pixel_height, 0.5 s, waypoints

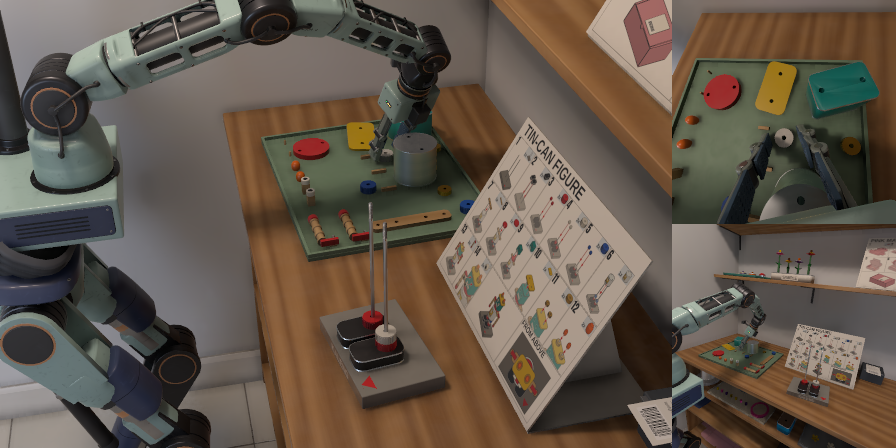R 68 972 1792, -25 89 38, 83 0 56, 45. Base. Camera 1012, -2 54 84, 100 4 0

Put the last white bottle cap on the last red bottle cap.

R387147035500500500460 B500500500
